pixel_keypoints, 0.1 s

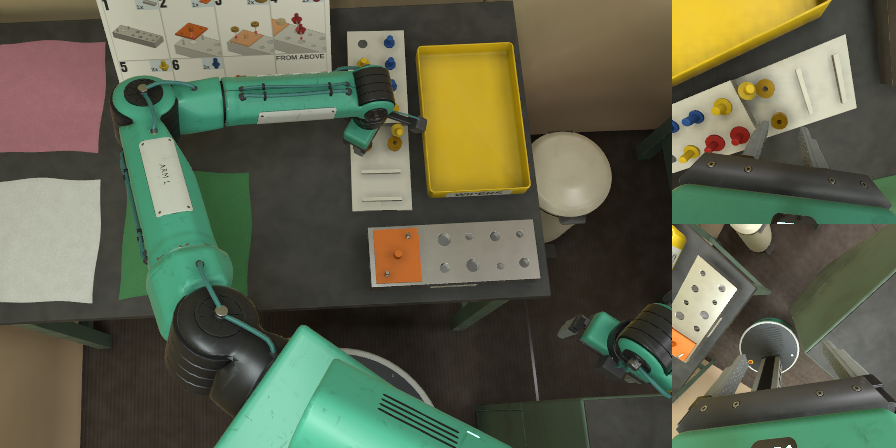R 410 202 1113, 0 26 97, 82 55 -15, 110. L 59 -166 1399, -1 26 96, -49 84 -23, 44. Base. Camera 2221, 0 -26 -97

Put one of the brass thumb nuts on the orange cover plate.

R790680500724656500796727500 L531336511520392511536353510 B500500500
